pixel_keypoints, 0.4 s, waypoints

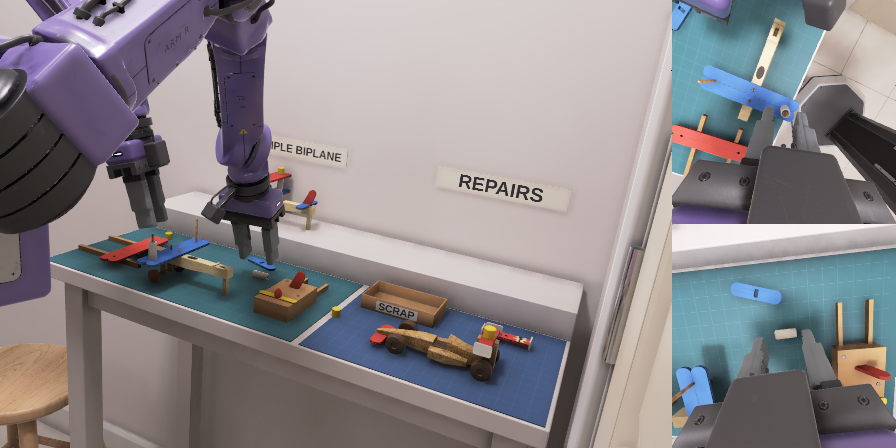R -134 49 1030, 4 83 56, 93 17 -32, 41. L -288 -11 934, 17 96 22, -22 26 -94, 24. Base. Camera 409, 10 -95 -29

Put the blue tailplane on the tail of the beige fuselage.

R426436537412531510446528536 L323374603346473580363465574 B500500500
